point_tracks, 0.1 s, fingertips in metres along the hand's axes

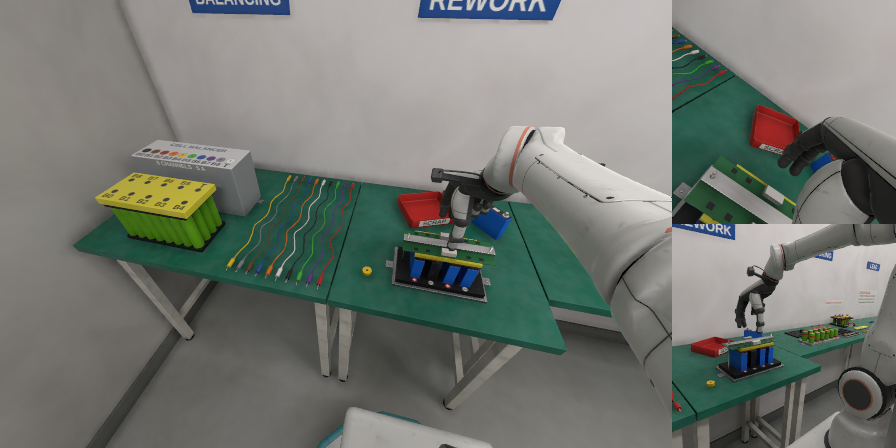R 285 6 654, -1 74 67, 23 -65 73, 95, tips 21 8 177, 33 124 178, 9 125 178, -14 57 94, -30 55 84. Base. Camera 626, 0 -74 -67
0: (466.1, 184.6, 0.574)
1: (451.8, 241.4, 0.612)
2: (447.5, 211.0, 0.695)
3 thumb: (0.021, 0.008, 0.177)
4 index: (0.033, 0.124, 0.178)
5 middle: (0.009, 0.125, 0.178)
6 ring: (-0.014, 0.057, 0.094)
7 little: (-0.030, 0.055, 0.084)
base: (0.000, 0.000, 0.000)

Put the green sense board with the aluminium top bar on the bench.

0: (468.5, 191.0, 0.584)
1: (454.7, 246.5, 0.623)
2: (450.4, 215.8, 0.706)
